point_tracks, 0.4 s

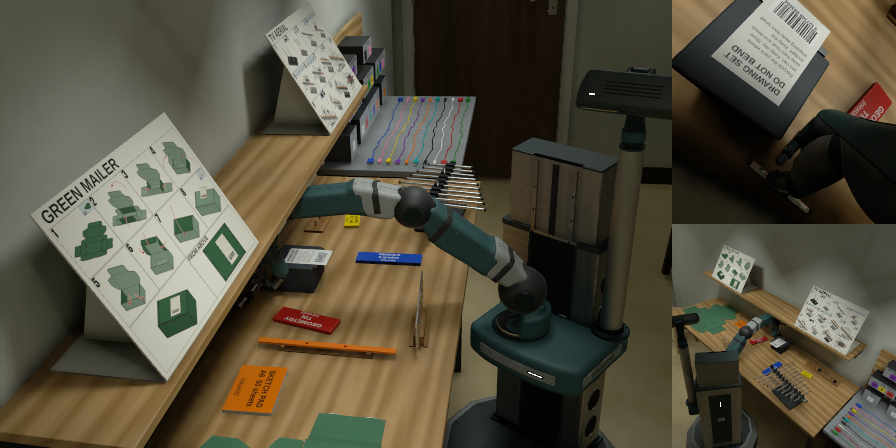R -195 153 1911, -54 63 56, 77 64 2, 3, tips 15 34 124, 15 61 125, 6 43 74. Base. Camera 1025, -7 -89 -45
0: (282.3, 254.6, 1.845)
1: (255.1, 280.1, 1.911)
2: (262.1, 285.9, 1.912)
3: (0.015, 0.034, 0.124)
4: (0.015, 0.061, 0.125)
5: (0.006, 0.043, 0.074)
base: (0.000, 0.000, 0.000)

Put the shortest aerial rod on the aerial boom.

0: (279.5, 252.5, 1.847)
1: (253.7, 279.1, 1.914)
2: (260.9, 284.7, 1.914)
4: (0.015, 0.060, 0.125)
5: (0.006, 0.044, 0.074)
